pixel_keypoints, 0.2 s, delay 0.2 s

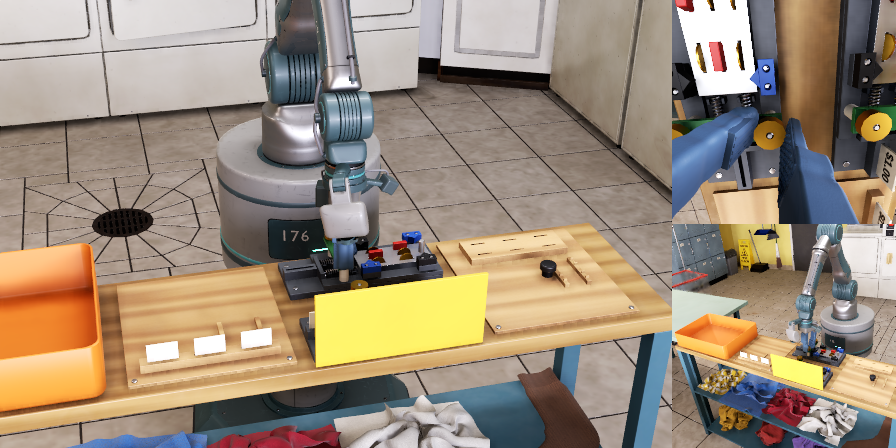R 13 59 1667, -1 90 43, -10 42 -90, 25. Base. Camera 1725, 0 -87 -48

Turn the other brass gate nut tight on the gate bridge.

R508451500509540503506564496 B500500500
